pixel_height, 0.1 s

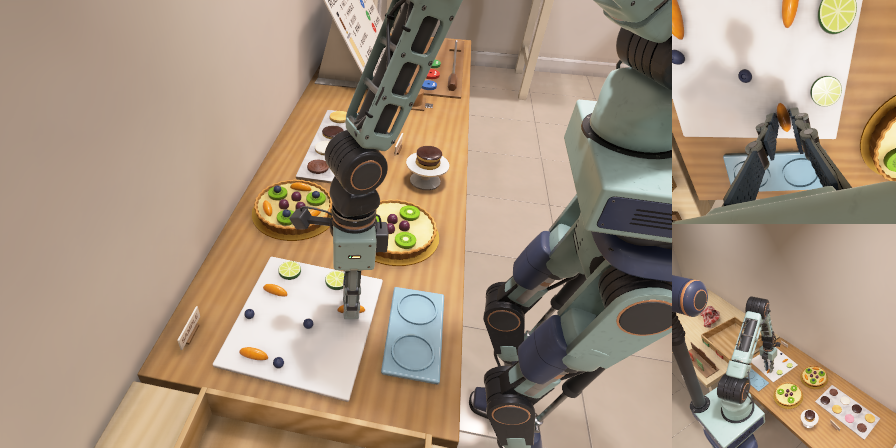R 30 646 548, 1 100 0, -1 0 100, 22. Base. Camera 678, 0 65 76, 100 -1 0

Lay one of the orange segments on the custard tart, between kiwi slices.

R350300032500500500492 B500500500
